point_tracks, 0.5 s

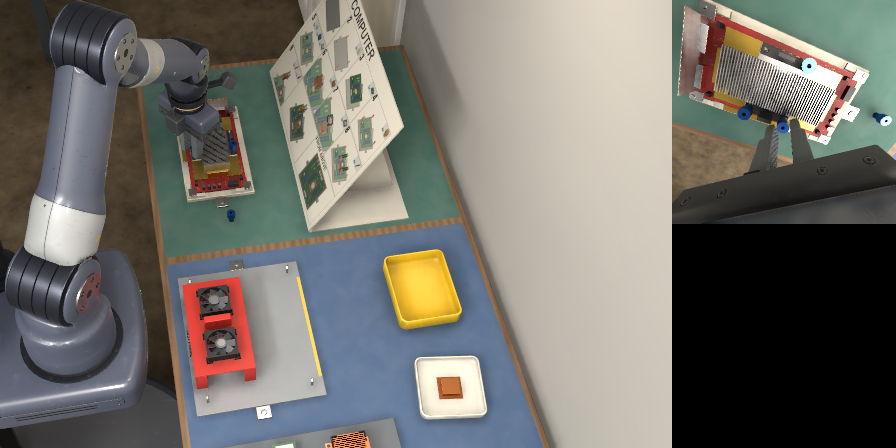R -271 -145 1822, -6 60 80, 76 54 -35, 18. Base. Camera 2269, 6 -59 -80
0: (187.2, 101.8, 1.726)
1: (184.0, 140.9, 1.829)
2: (198.4, 151.4, 1.816)
base: (0.000, 0.000, 0.000)

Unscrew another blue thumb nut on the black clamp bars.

0: (189.1, 102.7, 1.726)
1: (184.8, 147.4, 1.821)
2: (201.4, 146.9, 1.824)
